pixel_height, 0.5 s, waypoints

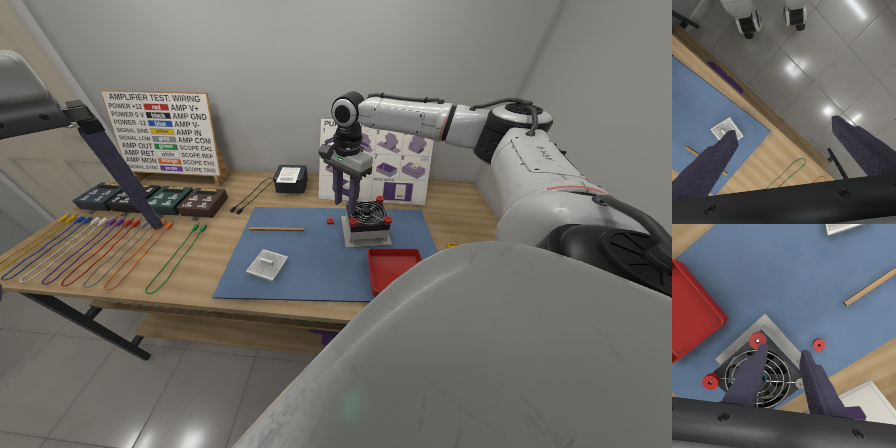R 27 407 525, 0 100 1, -71 -1 71, 44. L -280 185 161, 0 100 0, -69 0 -73, 128. Base. Head -47 43. Camera 548, 0 68 73, 100 0 0

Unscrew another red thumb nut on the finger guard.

R353214127499573500500 L077247363500500500500 B500500500 E503500
